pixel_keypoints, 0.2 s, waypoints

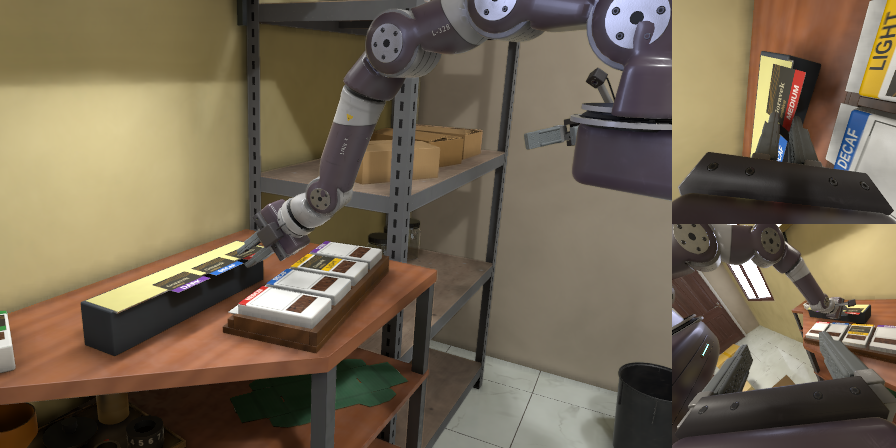R 365 -144 943, -90 23 -37, -39 -5 92, 94. L -164 58 1067, -68 49 54, 54 84 -8, 18. Camera 439, 3 -96 -28

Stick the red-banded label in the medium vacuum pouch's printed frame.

R767353500 L454493498419552499409530498
